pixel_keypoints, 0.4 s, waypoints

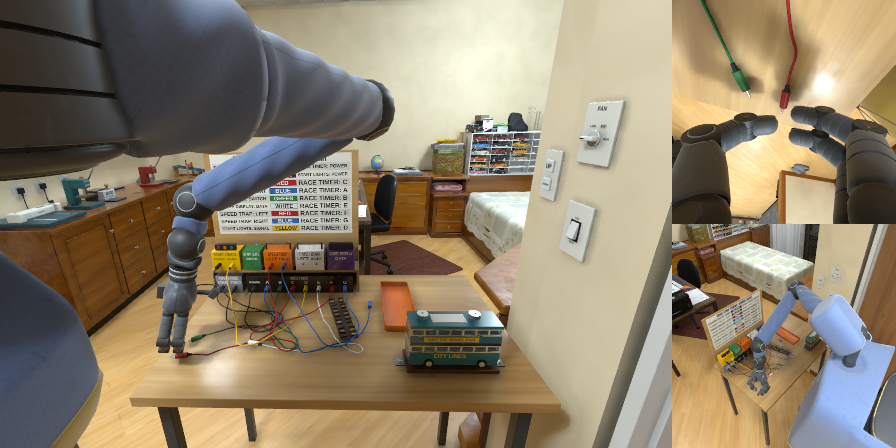R -397 292 767, -22 95 24, 25 29 -92, 13, tips 0 -19 158, 15 17 160, -15 17 160. Base. Camera 556, -2 -95 -31

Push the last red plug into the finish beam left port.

R335631507343685520339701512t500500499i500500500m500500500 B500500499
